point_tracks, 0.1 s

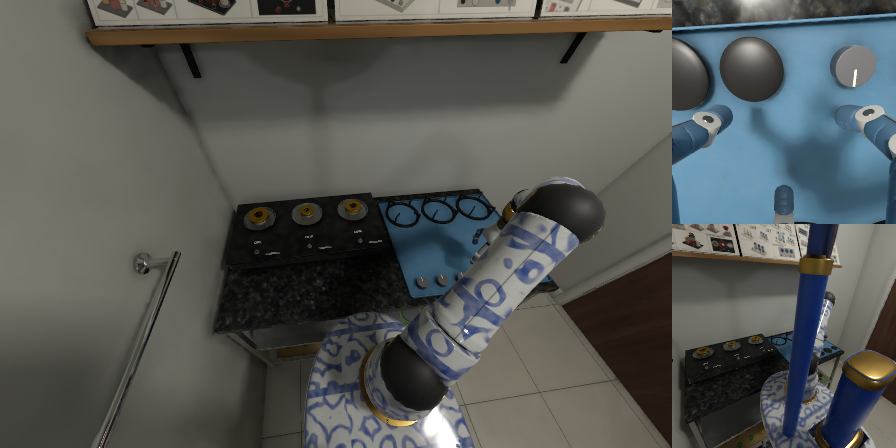R 523 106 798, 0 65 76, -90 -33 29, 90, tips 0 -53 146, 46 26 146, -46 27 146. Base. Camera 761, 0 -65 -76
0: (500.6, 231.8, 0.707)
1: (499.1, 258.7, 0.782)
2: (465.3, 247.2, 0.814)
3: (0.000, -0.053, 0.146)
4: (0.046, 0.026, 0.146)
5: (-0.046, 0.027, 0.146)
base: (0.000, 0.000, 0.000)

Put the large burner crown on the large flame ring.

0: (520.3, 238.3, 0.703)
1: (517.4, 264.3, 0.779)
2: (482.4, 253.4, 0.809)
3: (0.000, -0.054, 0.146)
4: (0.047, 0.027, 0.146)
5: (-0.046, 0.026, 0.146)
